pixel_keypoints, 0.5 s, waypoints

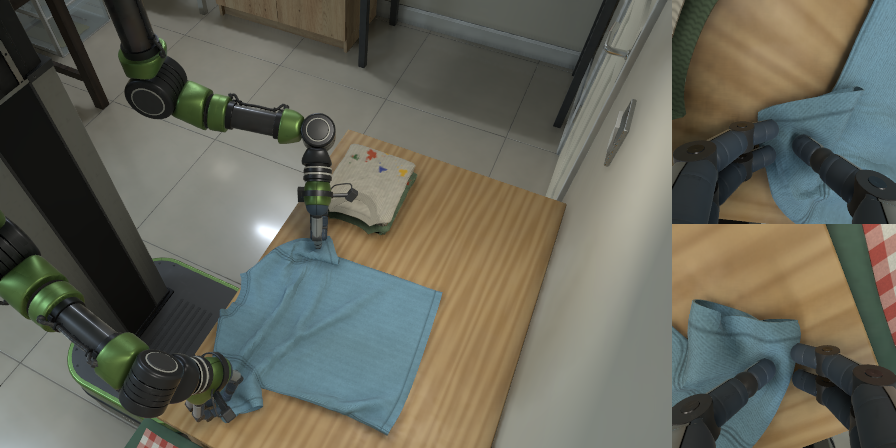R -216 327 1009, 1 59 81, -75 54 -38, 12, tips 0 -15 146, 12 14 146, -12 13 146. L -39 32 1222, 0 80 60, -2 60 -80, 11, tips 0 15 146, 12 -13 146, -12 -13 146. Base. Camera 1805, -1 -59 -81

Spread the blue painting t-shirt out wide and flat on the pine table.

R363734498383763496370776499t500501500i500500500m500500500 L479450505481524502481508507t500500500i500497501m500499501 B500500500
